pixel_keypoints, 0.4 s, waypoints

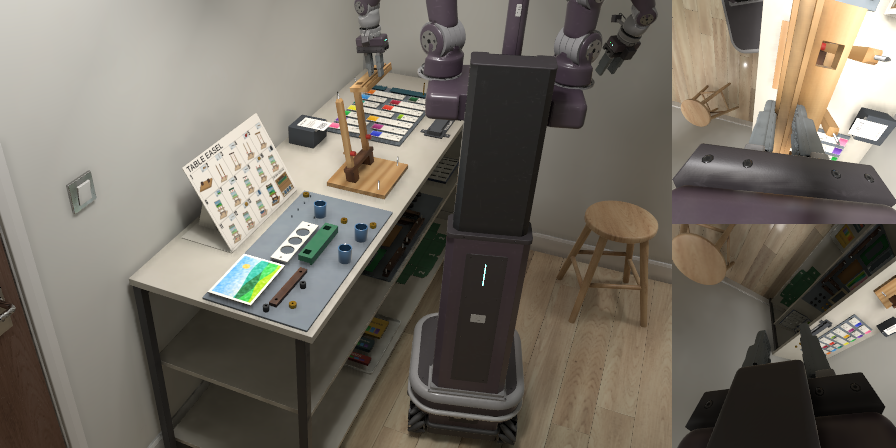R 863 -494 2305, -21 59 78, -91 18 -38, 40. L 132 -502 2388, 15 86 49, -90 -8 43, 23. Base. Camera 2112, 0 -83 -56

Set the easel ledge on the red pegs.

R787224500 L512227512515279510520279514 B500500500
